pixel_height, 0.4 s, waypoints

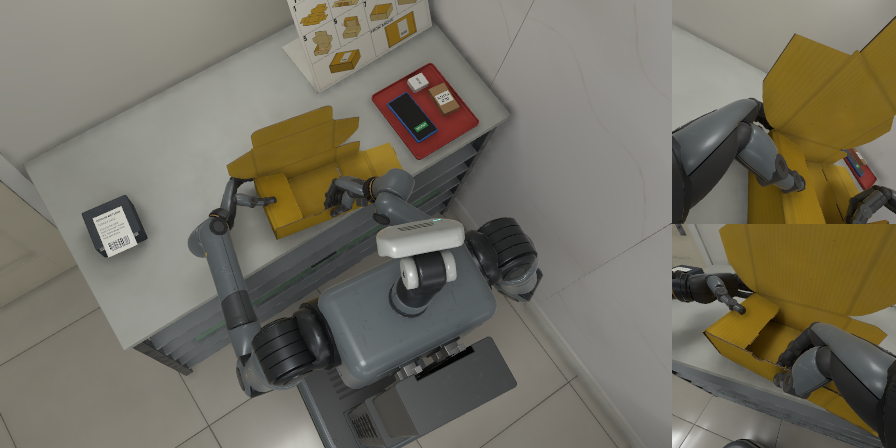R 46 1511 572, -41 82 -40, -53 14 84, 1, tips 17 36 123, 24 54 124, 6 52 124, -13 51 121. L -132 1491 627, 89 28 37, 42 -13 -90, 80, tips 16 2 124, 28 -94 125, 6 -95 125, -17 -95 121. Base. Camera 1572, 3 94 33, 100 -4 0

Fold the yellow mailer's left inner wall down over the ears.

R333204074499500500519t500488500i501513500m500514500r499514500 L263186075500501501504t489504498i500500500m500499500r500500500 B500500500
